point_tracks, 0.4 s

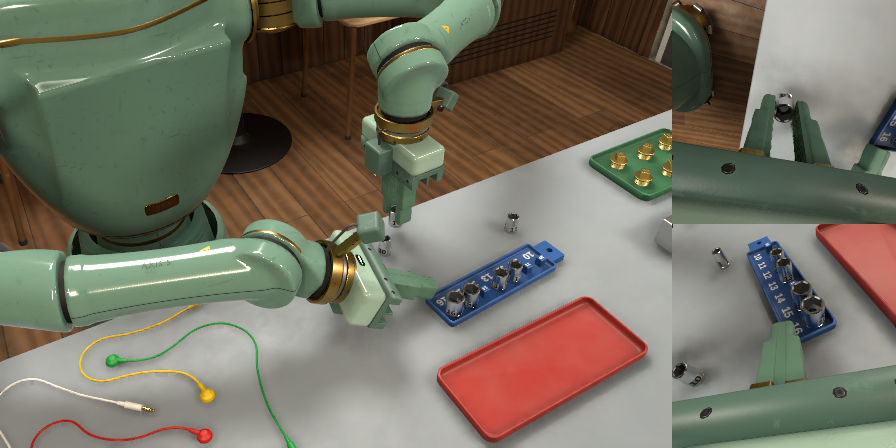R 106 76 758, 85 17 50, 31 61 -73, 0. L 81 -20 843, 1 76 64, 53 55 -65, 18. Camera 575, 0 -76 -65
0: (339.3, 273.9, 0.698)
1: (420.2, 280.8, 0.765)
2: (427.1, 292.3, 0.751)
10: (401.4, 130.5, 0.766)
11: (404.4, 215.4, 0.830)
12: (387.6, 200.2, 0.855)

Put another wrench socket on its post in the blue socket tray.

0: (339.4, 276.1, 0.699)
1: (419.7, 283.5, 0.768)
2: (426.5, 295.0, 0.753)
10: (449.1, 134.7, 0.703)
11: (443.5, 222.0, 0.774)
12: (433.2, 213.3, 0.787)
